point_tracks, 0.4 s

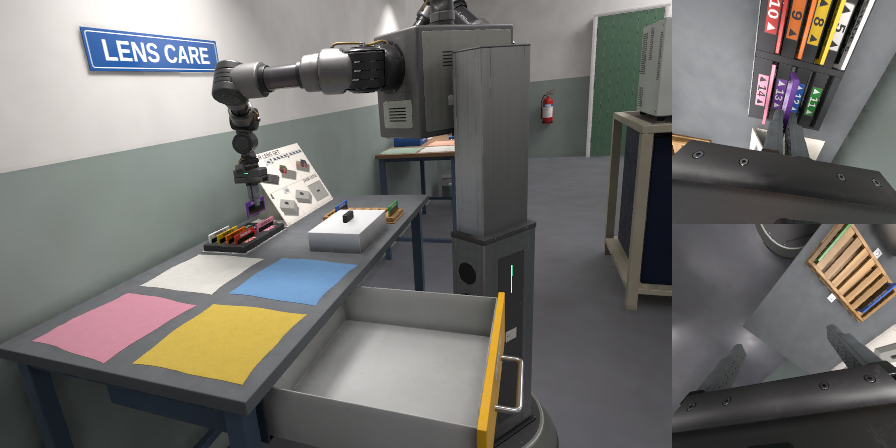R 252 -351 1712, 11 95 28, -85 23 -47, 110. L -282 -75 1540, 11 96 27, -91 -1 41, 5. Base. Camera 1288, -10 -96 -28
0: (397.8, 100.8, 1.679)
1: (412.7, 130.5, 1.743)
2: (386.5, 135.0, 1.681)
10: (248.6, 167.5, 1.508)
11: (251.2, 201.5, 1.545)
12: (257.2, 201.4, 1.535)
base: (0.000, 0.000, 0.000)

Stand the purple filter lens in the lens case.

0: (397.8, 100.8, 1.678)
1: (412.7, 130.4, 1.743)
2: (386.6, 134.9, 1.681)
10: (249.3, 179.2, 1.520)
11: (252.1, 212.6, 1.557)
12: (257.0, 212.7, 1.549)
